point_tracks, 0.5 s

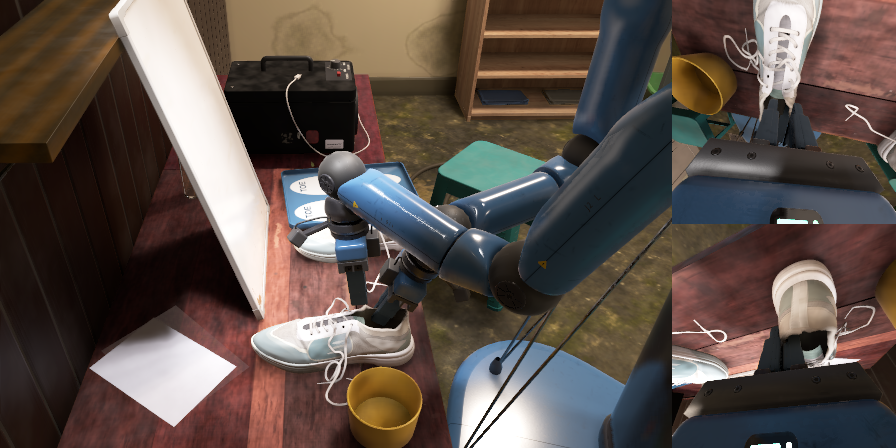R 81 163 1067, -43 70 57, -13 58 -80, 8. L 39 120 1022, 13 88 46, 2 -47 88, 19. Base. Camera 825, 1 -80 -60
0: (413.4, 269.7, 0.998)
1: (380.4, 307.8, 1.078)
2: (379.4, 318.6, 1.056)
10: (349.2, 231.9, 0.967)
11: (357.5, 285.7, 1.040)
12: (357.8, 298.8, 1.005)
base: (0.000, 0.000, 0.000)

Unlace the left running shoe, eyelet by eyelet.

0: (413.3, 270.8, 1.001)
1: (380.5, 310.2, 1.078)
2: (379.7, 318.0, 1.062)
10: (328.4, 242.0, 1.004)
11: (349.9, 299.0, 1.054)
12: (349.2, 307.0, 1.025)
